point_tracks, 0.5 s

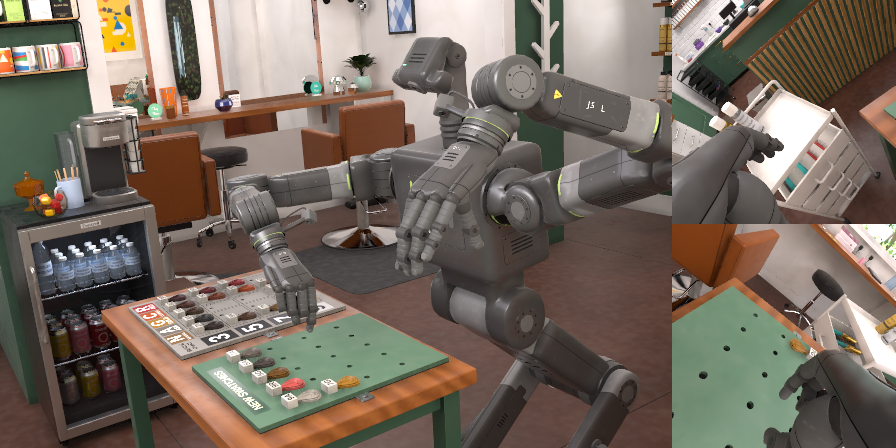R -62 179 1360, 11 97 23, 52 15 -84, 20, tips 15 22 124, 15 72 126, 7 44 74, -10 40 66, -22 39 59. L 133 34 928, 8 96 26, 84 -20 50, 96, tips 15 12 123, 21 -106 124, 4 -106 125, -13 -107 122, -28 -104 102. Base. Camera 1430, -8 -96 -26
0: (293.8, 258.0, 1.332)
1: (296.3, 317.2, 1.377)
2: (306.9, 322.8, 1.343)
3: (0.015, 0.022, 0.124)
4: (0.015, 0.072, 0.126)
5: (0.007, 0.044, 0.074)
6: (-0.010, 0.040, 0.066)
7: (-0.022, 0.039, 0.059)
10: (435.8, 156.5, 0.898)
11: (474.6, 240.3, 0.957)
12: (403.7, 260.8, 0.900)
13: (0.015, 0.012, 0.123)
14: (0.021, -0.106, 0.124)
15: (0.004, -0.106, 0.125)
16: (-0.013, -0.107, 0.122)
17: (-0.028, -0.104, 0.102)
base: (0.000, 0.000, 0.000)

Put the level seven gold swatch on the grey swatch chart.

0: (312.9, 283.9, 1.193)
1: (313.7, 348.2, 1.240)
2: (326.0, 355.8, 1.206)
7: (-0.021, 0.039, 0.060)
10: (436.0, 156.8, 0.897)
11: (474.7, 240.6, 0.957)
12: (403.7, 261.1, 0.899)
